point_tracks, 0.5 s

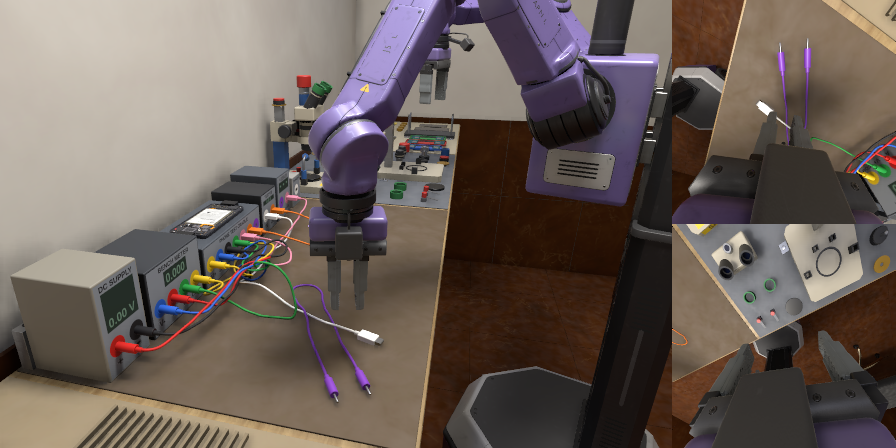R 258 -337 1259, 0 93 37, 54 -31 78, 94. L 15 98 636, 0 92 38, -100 1 -2, 22. Base. Camera 412, 0 -93 -37
0: (435.4, 48.1, 1.215)
1: (423.6, 98.4, 1.214)
2: (439.9, 94.2, 1.303)
10: (346.7, 213.0, 0.590)
11: (330.6, 296.4, 0.636)
12: (361.6, 296.0, 0.637)
base: (0.000, 0.000, 0.000)

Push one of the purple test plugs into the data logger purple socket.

0: (435.4, 48.2, 1.215)
1: (423.5, 98.4, 1.214)
2: (439.8, 94.2, 1.303)
10: (364.2, 244.9, 0.535)
11: (345.7, 336.9, 0.574)
12: (377.9, 331.2, 0.585)
